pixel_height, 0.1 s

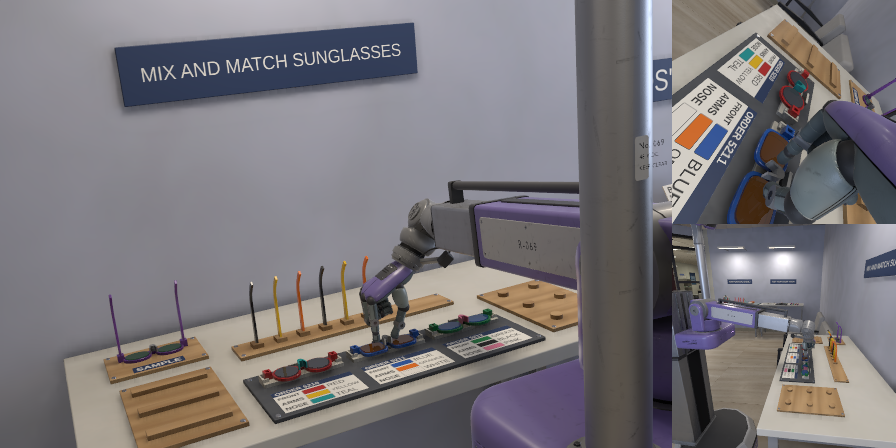R 42 502 1221, -3 100 0, -94 -2 -34, 6, tips 15 29 122, 15 66 123, 7 34 75, -8 29 70, -17 31 61. Base. Camera 534, -2 22 97, 99 10 0

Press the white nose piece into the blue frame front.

R384331035500500500501t500499500i500501500m500501508r500501503l500500506
